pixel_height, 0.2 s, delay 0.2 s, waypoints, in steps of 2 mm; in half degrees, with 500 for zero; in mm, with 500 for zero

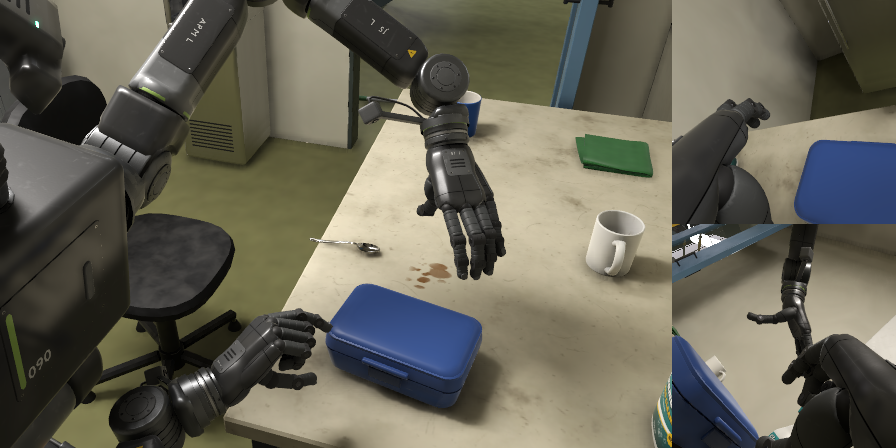R -23 606 568, 85 44 29, 27 -83 49, 37, tips 15 11 124, 15 82 125, 6 44 74, -10 40 66, -21 39 59. L 149 523 685, -1 99 -11, -22 10 97, 96, tips 15 37 106, 21 -130 107, 4 -130 108, -13 -131 105, -30 -124 85. Camera 1471, 0 58 82, 100 -1 0

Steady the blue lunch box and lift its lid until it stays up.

R313351432500500499499t500500500i500500500m500500500r500500501l500500500 L438261464512515499500t500500501i500500500m500500500r500500500l500499498
